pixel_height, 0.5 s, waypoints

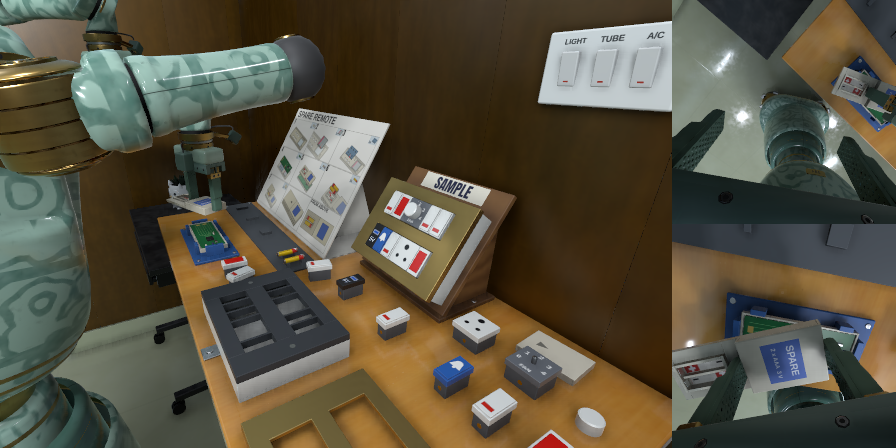R -291 256 753, -1 100 1, 81 1 -59, 73. L -488 72 836, 0 100 0, 87 0 -50, 110. Base. Camera 350, 0 38 92, 100 0 0

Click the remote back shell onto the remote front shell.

R206215076500541500492 L118110278 B500500500
